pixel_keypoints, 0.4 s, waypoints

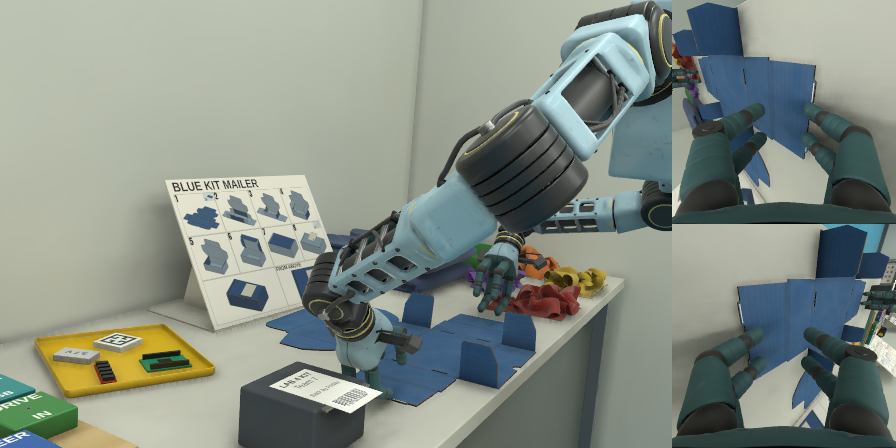R 316 159 1407, -41 77 -49, -32 -63 -71, 40, tips 18 -28 131, 19 28 131, -19 28 131, -19 -28 131. L 69 218 997, 32 63 70, -41 76 -50, 39, tips 18 28 131, 19 -28 131, -19 -28 131, -19 28 131. Base. Camera 392, 6 -99 -15

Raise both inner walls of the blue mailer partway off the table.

R666555509653636511648610508t500500500i500500500m500500500r500500500 L521660501537752499553696502t500500500i500500500m500500500r500500500
